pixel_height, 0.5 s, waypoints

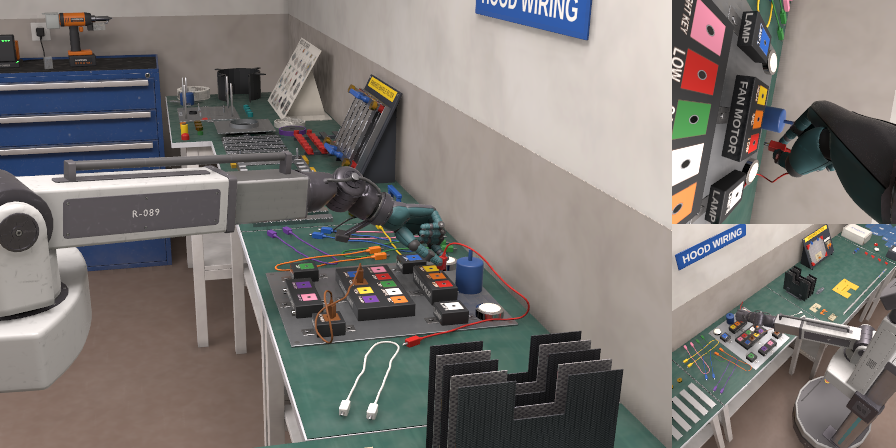R 197 588 1504, 62 63 -47, 60 0 80, 0, tips 16 41 122, 16 64 122, 7 33 70, -8 29 64, -17 31 57. Base. Camera 678, 0 33 95, 100 0 0

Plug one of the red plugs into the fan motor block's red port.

R438265076500500491501t502515493i503484496m500500500r499500498l501500501
